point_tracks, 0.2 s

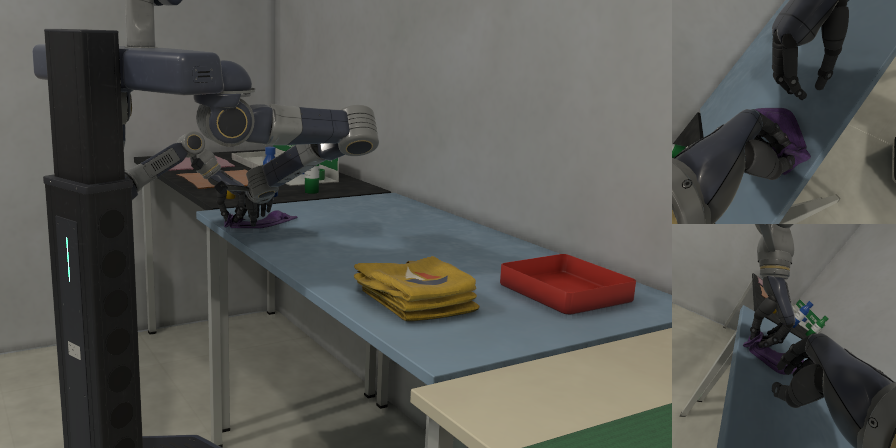R -227 -17 2105, -8 77 63, -12 -64 76, 20, tips 15 29 124, 21 64 125, 4 65 125, -13 65 122, -28 67 109. L -297 -18 2196, -2 97 25, -100 0 -8, 8, tips 15 -35 124, 21 -58 126, 4 -58 125, -13 -57 122, -28 -58 109. Base. Camera 564, 2 -97 -25
0: (252.9, 181.6, 2.029)
1: (252.5, 221.5, 2.090)
2: (251.9, 212.2, 2.121)
3: (0.015, 0.029, 0.124)
4: (0.021, 0.064, 0.125)
5: (0.004, 0.065, 0.125)
6: (-0.013, 0.065, 0.122)
7: (-0.028, 0.067, 0.109)
10: (230.6, 175.3, 2.166)
11: (226.1, 216.7, 2.195)
12: (236.0, 216.7, 2.197)
13: (0.015, -0.035, 0.124)
14: (0.021, -0.058, 0.126)
15: (0.004, -0.058, 0.125)
16: (-0.013, -0.057, 0.122)
17: (-0.028, -0.058, 0.109)
base: (0.000, 0.000, 0.000)

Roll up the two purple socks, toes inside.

0: (252.8, 181.5, 2.029)
1: (252.4, 221.5, 2.090)
2: (251.9, 212.2, 2.121)
4: (0.021, 0.065, 0.126)
5: (0.004, 0.065, 0.126)
6: (-0.013, 0.065, 0.121)
7: (-0.028, 0.066, 0.110)
10: (232.2, 175.2, 2.166)
11: (228.3, 216.4, 2.195)
12: (235.4, 216.6, 2.197)
13: (0.015, -0.040, 0.124)
14: (0.021, -0.052, 0.126)
15: (0.004, -0.053, 0.125)
16: (-0.013, -0.052, 0.122)
17: (-0.028, -0.052, 0.109)
